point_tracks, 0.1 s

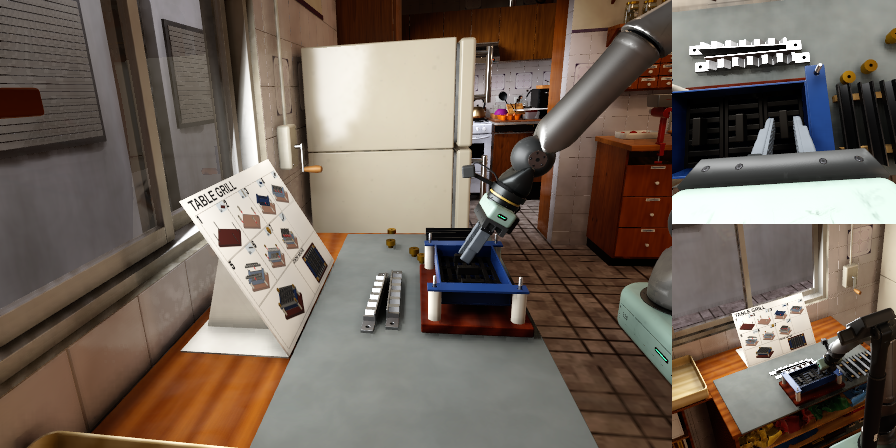R 266 59 893, -45 83 33, 16 -29 94, 26. Base. Camera 410, -5 -96 -29
0: (499.9, 202.6, 0.852)
1: (467.1, 256.3, 0.871)
2: (464.5, 248.3, 0.914)
base: (0.000, 0.000, 0.000)

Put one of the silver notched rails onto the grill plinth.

0: (500.7, 189.5, 0.845)
1: (467.6, 244.0, 0.864)
2: (465.0, 236.5, 0.907)
